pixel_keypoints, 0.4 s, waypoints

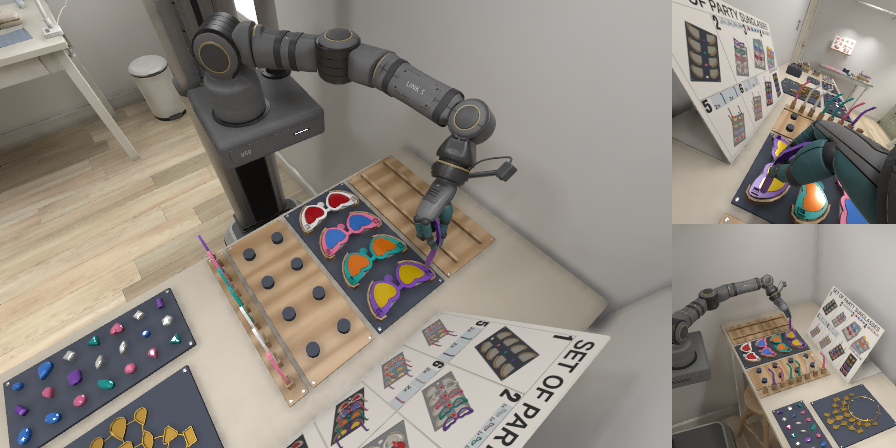R 185 35 573, 24 81 53, -86 43 -27, 0, tips 13 32 105, 14 45 106, 5 37 56. Base. Camera 1434, -2 -57 -82

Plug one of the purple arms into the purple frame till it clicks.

R597454497605533499597540499t501508498i502492498m500500501 B500500500
